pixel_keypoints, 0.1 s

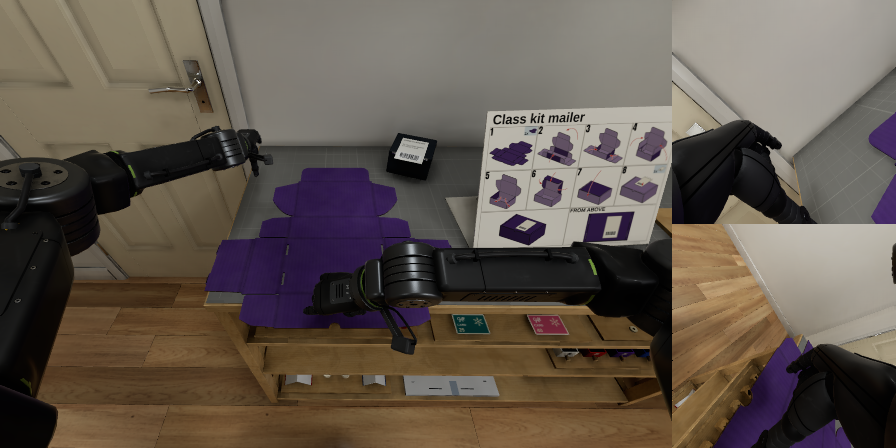R -4 153 514, 0 44 90, -100 0 0, 60, tips 13 -11 103, 13 88 104, 5 36 62, -8 33 56, -18 32 50. L -206 -178 768, 0 33 95, 0 95 -33, 60, tips 13 11 103, 13 -88 104, 5 -36 62, -8 -34 55, -18 -33 50. Base. Head 6 46. Camera 528, 0 -69 -72

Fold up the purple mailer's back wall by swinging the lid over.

R496625554518641544475641544t500500500i500501500m500500500r500500500l500500500 L408354500420420498423376502t500500500i500499500m500500500r500500500l500500500 B500500500
